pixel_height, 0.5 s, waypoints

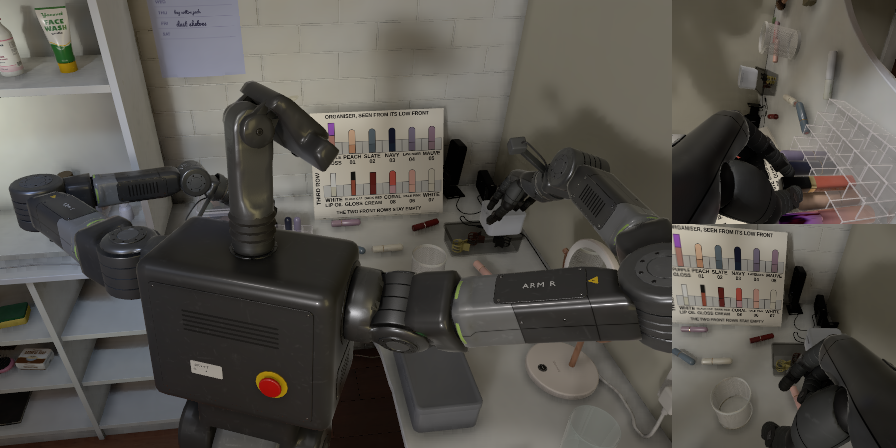R 310 578 857, -48 87 13, 26 0 97, 20, tips 15 22 124, 15 71 125, 6 44 74, -10 40 66, -21 39 60. L -178 739 1069, 25 80 54, -95 10 29, 2, tips 15 -33 125, 16 -57 126, 7 -44 68, -10 -41 60, -21 -41 54. Base. Camera 862, 0 58 82, 100 1 0

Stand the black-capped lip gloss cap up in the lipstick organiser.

R491210283500500500499t500500500i500500500m500500500r500500500l500500500 L267225098t500501500i500499500m500500500r500500500l500500500 B500500500
